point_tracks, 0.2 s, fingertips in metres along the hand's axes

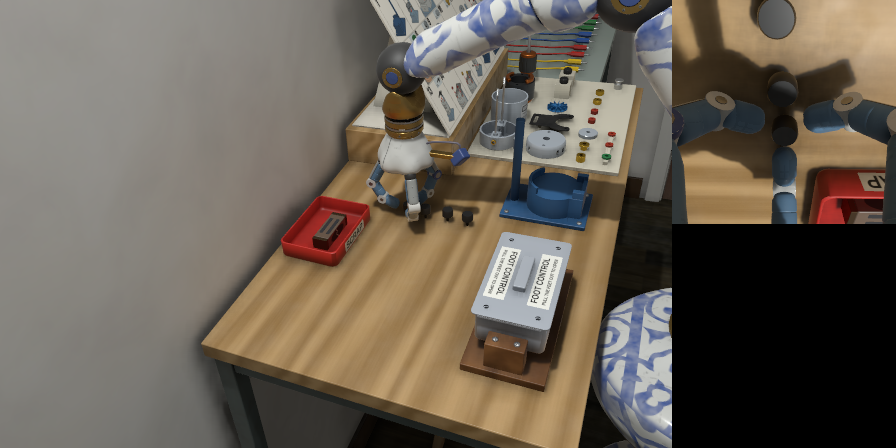R 122 -26 1080, 10 80 59, -82 41 -41, 30, tips 0 -23 133, 20 11 133, -20 12 133. Base. Camera 638, -10 -80 -59
0: (404.2, 145.8, 1.009)
1: (418.3, 201.8, 1.090)
2: (395.6, 213.6, 1.070)
3 thumb: (0.000, -0.023, 0.133)
4 index: (0.020, 0.011, 0.133)
5 middle: (-0.020, 0.012, 0.133)
base: (0.000, 0.000, 0.000)

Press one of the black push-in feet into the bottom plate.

0: (404.2, 145.7, 1.009)
1: (416.1, 202.9, 1.088)
2: (397.8, 212.4, 1.072)
3 thumb: (0.000, -0.018, 0.133)
4 index: (0.015, 0.009, 0.133)
5 middle: (-0.015, 0.009, 0.133)
